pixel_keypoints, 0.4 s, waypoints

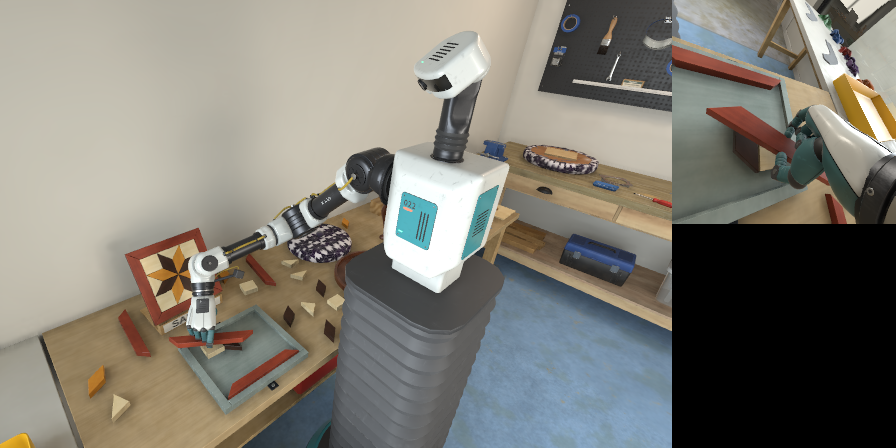R -365 339 1046, -8 87 48, 21 48 -85, 14, tips 17 27 106, 17 67 108, 6 45 63, -10 42 56, -22 42 51. Base. Camera 884, 7 -87 -48

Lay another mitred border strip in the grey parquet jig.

R378609540382651531383657545t500506497i501493498m500500500r499500501l500500500 B500500500
